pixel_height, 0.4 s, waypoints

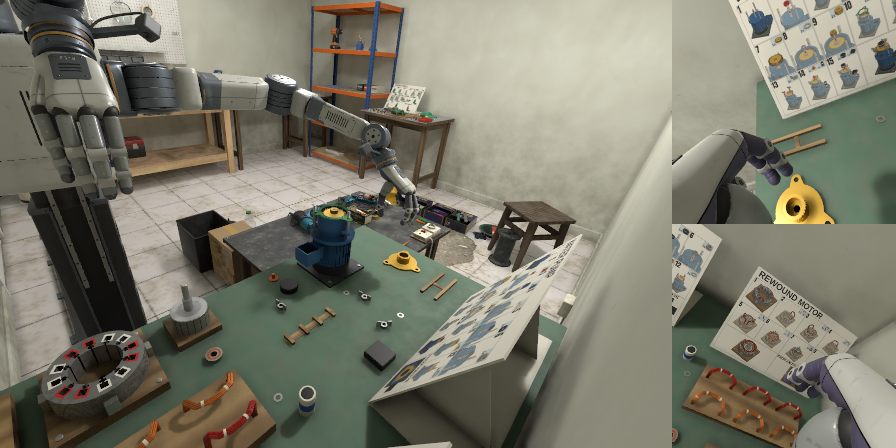R -281 150 389, 1 100 0, 59 0 -81, 96, tips 15 -12 123, 21 106 124, 4 106 125, -13 107 122, -28 104 102. L 183 381 767, -11 98 -13, -85 -3 53, 54, tips 15 -13 125, 24 -82 126, 6 -82 125, -10 -40 66, -22 -39 59. Base. Camera 537, 3 48 88, 100 -6 0

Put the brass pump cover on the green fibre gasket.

R114170387500500500500r500500500 L405245061517452491499t500500500i500501500m500502500r499500500l500500500 B500500500
